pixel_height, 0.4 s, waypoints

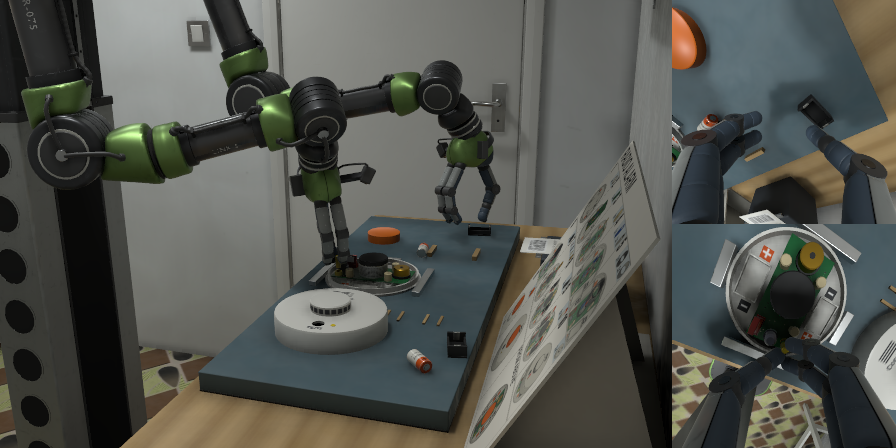R -14 362 1065, 14 99 -8, 22 -11 -97, 0, tips 0 -8 145, 12 10 146, -12 3 145. L 230 358 1260, -4 99 -16, 88 11 45, 48, tips 0 33 146, 12 -32 147, -12 -32 147. Base. Camera 431, -1 28 96, 100 3 0

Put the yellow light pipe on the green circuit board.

R333253069t500504498i500494498m500500500 L481215061496550497500t500500500i500500500m500499501 B500500500
